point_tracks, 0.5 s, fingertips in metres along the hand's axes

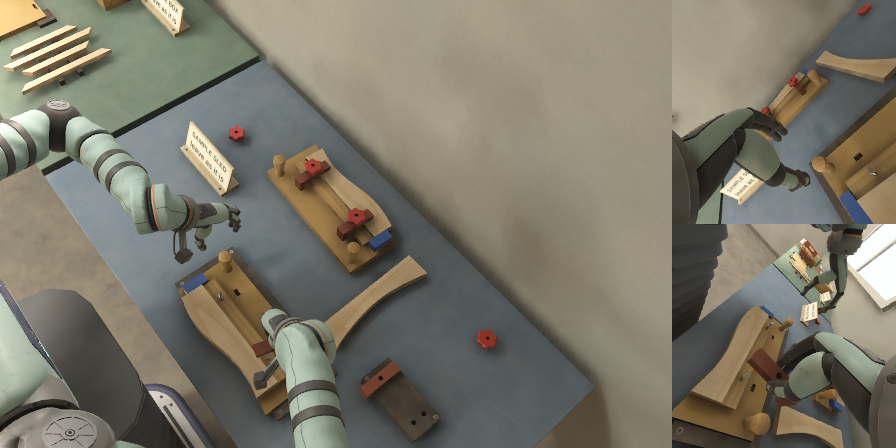R -107 208 1151, -4 53 85, -44 -77 46, 17, tips 13 24 104, 18 53 105, 4 53 106. L -224 23 1231, -5 51 86, -77 53 -36, 58, tips 13 -4 104, 17 -75 105, 3 -75 105. Base. Camera 2066, 5 -51 -86
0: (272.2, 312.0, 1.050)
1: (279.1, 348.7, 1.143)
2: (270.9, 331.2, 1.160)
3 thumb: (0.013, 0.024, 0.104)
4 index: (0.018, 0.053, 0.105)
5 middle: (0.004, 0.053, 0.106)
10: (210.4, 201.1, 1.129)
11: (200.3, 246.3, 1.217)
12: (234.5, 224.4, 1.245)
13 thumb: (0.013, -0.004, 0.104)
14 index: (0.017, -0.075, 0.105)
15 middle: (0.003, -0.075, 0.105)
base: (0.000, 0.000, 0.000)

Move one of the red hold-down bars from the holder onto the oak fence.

0: (262.3, 321.2, 1.099)
1: (269.0, 351.3, 1.197)
2: (261.9, 342.7, 1.205)
3 thumb: (0.015, 0.044, 0.098)
4 index: (0.018, 0.043, 0.102)
5 middle: (0.004, 0.046, 0.103)
10: (210.4, 201.0, 1.129)
11: (200.3, 246.2, 1.217)
12: (234.6, 224.4, 1.246)
